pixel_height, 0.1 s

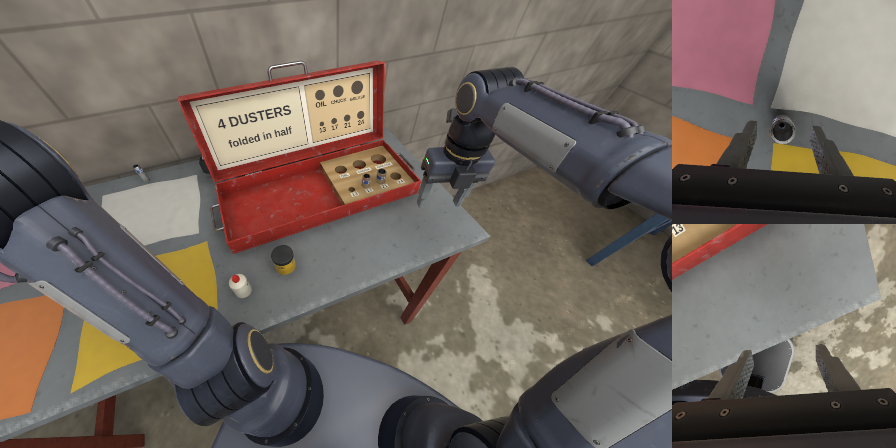R 222 410 381, 0 100 0, 100 0 5, 69. L -610 498 317, -15 95 27, 86 -1 51, 59. Base. Camera 591, 0 79 61, 100 0 0

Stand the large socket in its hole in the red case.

R439199181 L074255060501499501500 B500500500
